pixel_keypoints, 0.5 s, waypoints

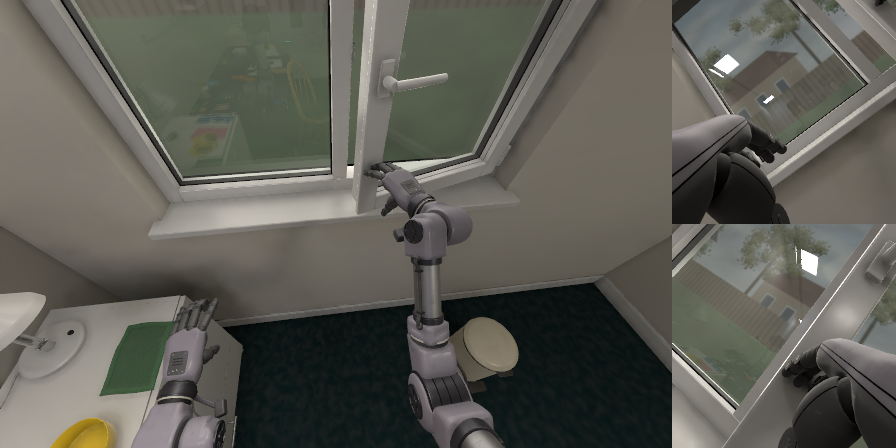R 111 -85 656, -31 1 95, -34 -94 -10, 96, tips 15 -12 123, 26 106 124, 5 106 126, -16 106 122, -40 102 103. L -300 249 594, -8 -8 99, 8 99 9, 96, tips 15 12 123, 26 -105 124, 5 -106 125, -16 -106 122, -40 -102 103. Base. Head -6 50. Camera 917, 0 -64 -77

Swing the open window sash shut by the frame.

R544408590532451576521394579i500499501m500502500r500500500 L351696501380684501374616501m500500500 B500500500 E501500
